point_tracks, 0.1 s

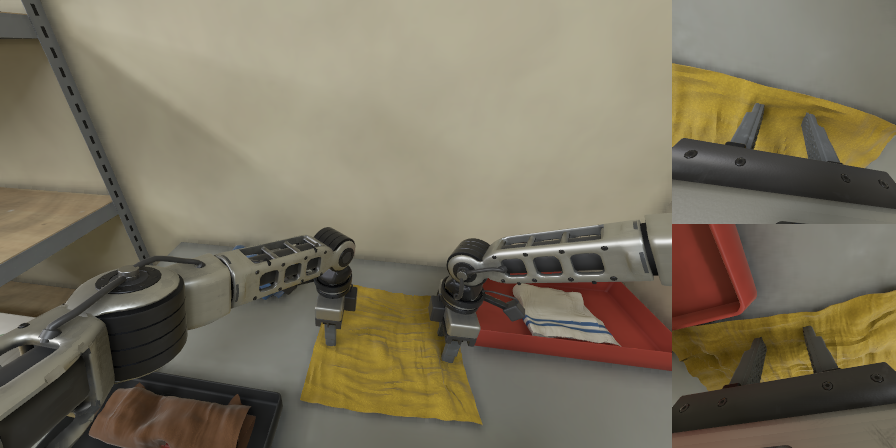R 217 238 568, 0 85 53, -16 52 -84, 46. L -6 219 598, 0 85 53, 16 -52 84, 47. Base. Head -6 32. Camera 513, 0 -85 -52
0: (458.1, 300.1, 0.505)
1: (441.9, 329.1, 0.596)
2: (447.4, 358.4, 0.540)
10: (332.1, 285.9, 0.534)
11: (334.9, 315.5, 0.626)
12: (329.5, 342.1, 0.570)
base: (0.000, 0.000, 0.000)
head: (-0.100, 0.552)

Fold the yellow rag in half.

0: (457.9, 301.1, 0.506)
1: (441.8, 330.0, 0.597)
2: (447.2, 359.3, 0.541)
10: (332.0, 286.5, 0.536)
11: (334.9, 315.9, 0.627)
12: (329.6, 342.5, 0.571)
